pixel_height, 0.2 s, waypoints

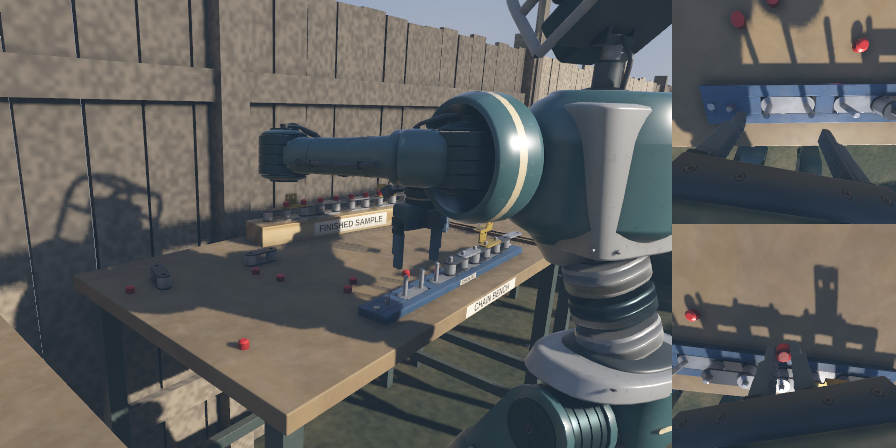R 298 319 1242, 1 100 0, 35 0 94, 18. L 180 320 969, 0 100 1, 83 -1 57, 92. Base. Camera 417, 1 25 97, 100 -3 0

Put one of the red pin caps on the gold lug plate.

R443226098500500500482 L415258097 B489532447
